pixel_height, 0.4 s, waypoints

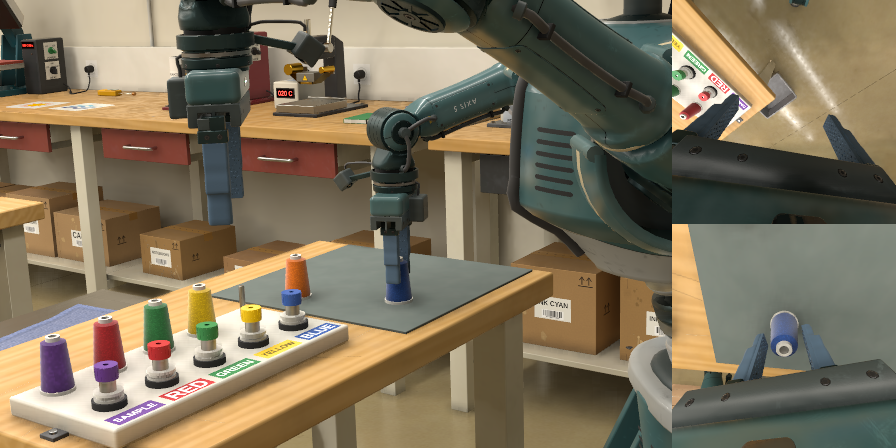R 70 432 1583, 0 100 -1, 31 1 95, 45. L -111 199 1013, 0 100 0, 0 0 -100, 110. Base. Camera 479, -1 22 98, 100 5 0

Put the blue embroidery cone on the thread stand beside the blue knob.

R397269047500500500491 L226197280
